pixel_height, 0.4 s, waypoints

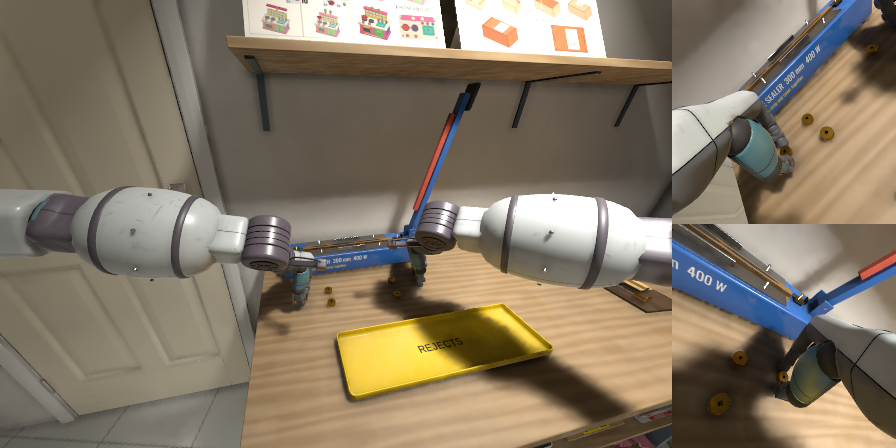R 245 432 535, 16 99 -2, 14 0 99, 9, tips 21 36 153, 24 76 155, 9 56 78. L -88 433 457, 0 100 -2, -13 -2 -99, 5, tips 22 -40 153, 24 -76 154, 9 -55 79. Base. Head 14 26. Camera 453, 0 44 90, 100 0 0

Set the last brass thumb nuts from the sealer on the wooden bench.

R417275020500500500507t500498500i499508501m500500500 L302294018499500500495t502484495i502514495m500500500 B500500500
